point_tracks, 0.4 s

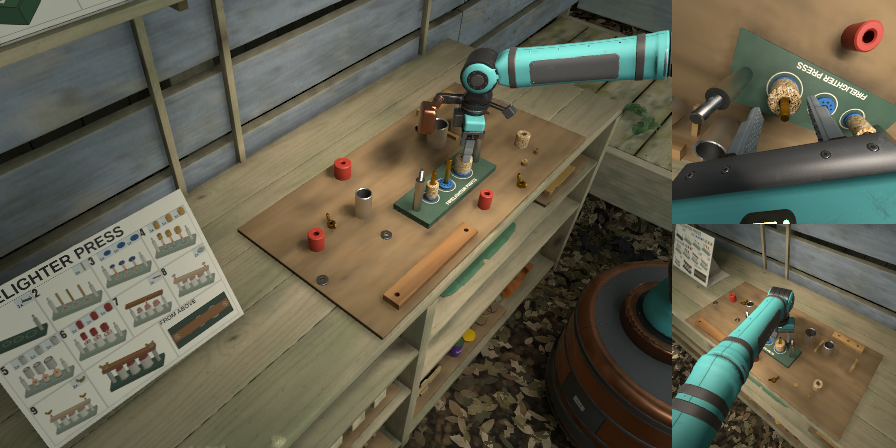R 334 -192 1411, 0 71 71, -9 70 -71, 57. Camera 960, 0 -71 -70
0: (472.6, 108.8, 1.327)
1: (463.4, 139.7, 1.438)
2: (465.6, 157.8, 1.384)

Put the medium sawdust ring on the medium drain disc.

0: (489.4, 73.8, 1.283)
1: (478.6, 108.6, 1.395)
2: (481.5, 125.9, 1.340)
